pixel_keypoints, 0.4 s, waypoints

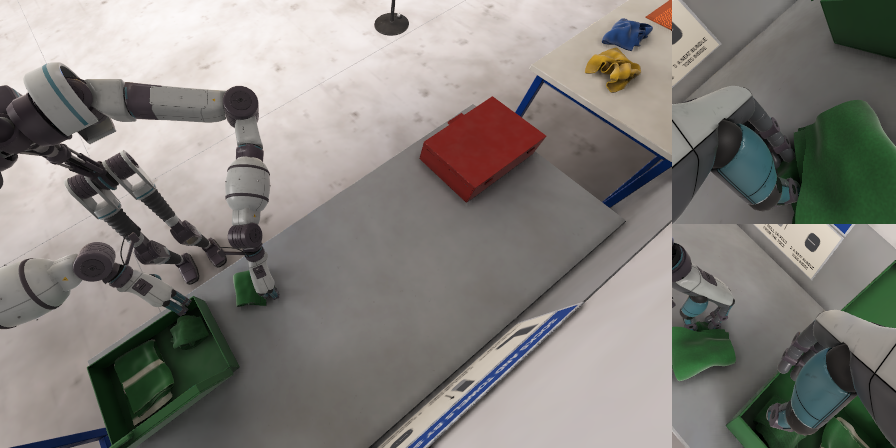R -497 230 998, 7 42 90, 82 49 -29, 45, tips 21 25 154, 30 91 155, 6 91 155. L -245 237 1177, 9 43 90, -41 -80 43, 24, tips 21 -26 154, 30 -70 155, 6 -71 155. Base. Camera 1988, -7 -42 -90

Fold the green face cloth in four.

R319594500333598502349619499t500500500i500500500 L424583502433592497435600505t501497500i500510499m500508500 B500500500
